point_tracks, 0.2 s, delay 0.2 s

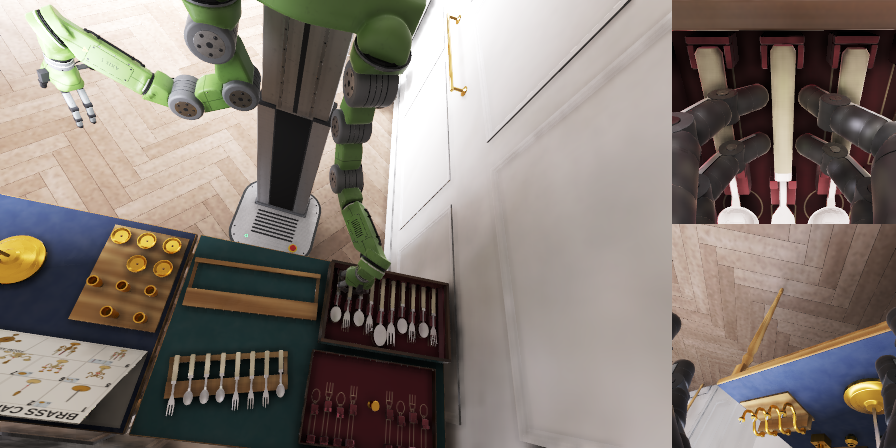R -784 -357 924, -51 38 77, 66 75 7, 126, tips 18 -74 147, 18 74 147, -18 74 147, -18 -74 147. L 54 220 1124, -22 42 88, 96 24 13, 18, tips 19 16 147, 18 -18 146, -18 -17 147, -18 17 146. Base. Camera 1100, 22 -42 -88
0: (61.1, 70.2, 0.832)
1: (49.4, 81.6, 0.919)
2: (85.2, 120.3, 0.929)
3: (0.018, -0.074, 0.147)
4: (0.018, 0.074, 0.147)
5: (-0.018, 0.074, 0.147)
6: (-0.018, -0.074, 0.147)
10: (360.0, 275.3, 1.018)
11: (355.3, 285.8, 1.126)
12: (345.0, 283.5, 1.121)
13: (0.019, 0.016, 0.147)
14: (0.018, -0.018, 0.146)
15: (-0.018, -0.017, 0.147)
16: (-0.018, 0.017, 0.146)
base: (0.000, 0.000, 0.000)

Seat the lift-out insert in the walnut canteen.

0: (61.1, 70.1, 0.832)
1: (49.5, 81.6, 0.919)
2: (85.2, 120.2, 0.929)
10: (362.8, 272.8, 0.991)
11: (358.0, 283.9, 1.099)
12: (346.9, 281.4, 1.094)
13: (0.019, 0.017, 0.147)
14: (0.018, -0.019, 0.147)
16: (-0.018, 0.017, 0.147)
